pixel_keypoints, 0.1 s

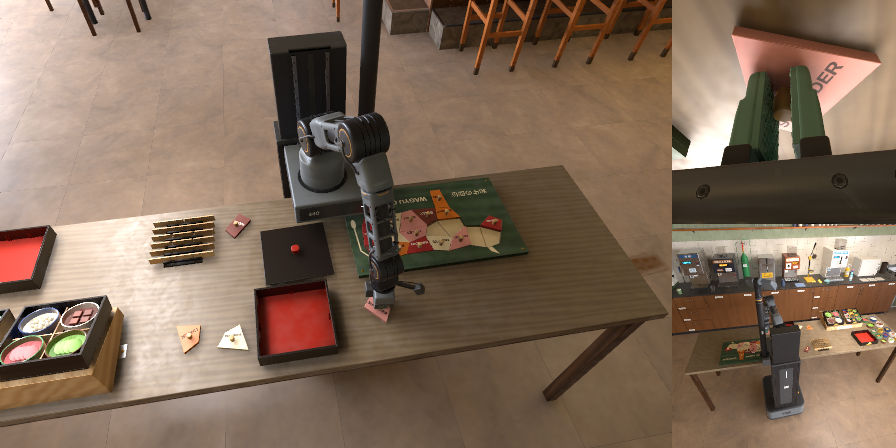R 129 226 1287, 0 63 77, 5 77 -63, 12. Base. Camera 1148, 0 -64 -77

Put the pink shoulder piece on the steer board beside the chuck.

R546578493543607491544616496 B500500500
